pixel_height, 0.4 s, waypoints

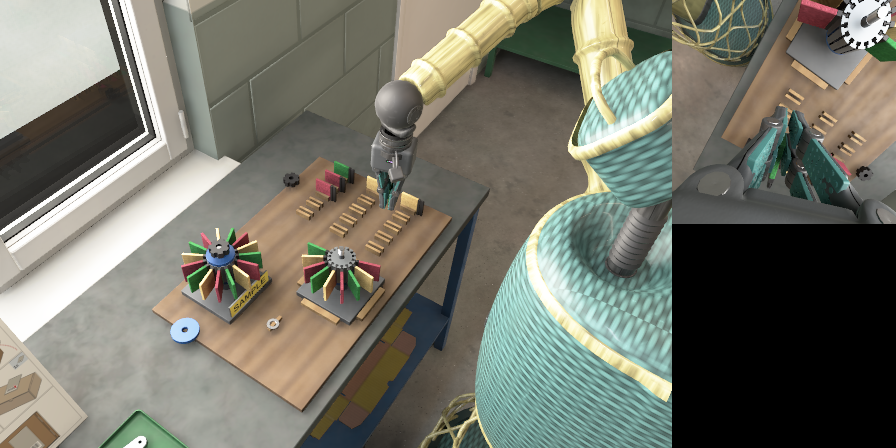R 113 870 903, 0 100 1, -95 -1 31, 6. Camera 1046, 0 73 69, 100 0 0

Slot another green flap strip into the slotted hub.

R385212175500396500494
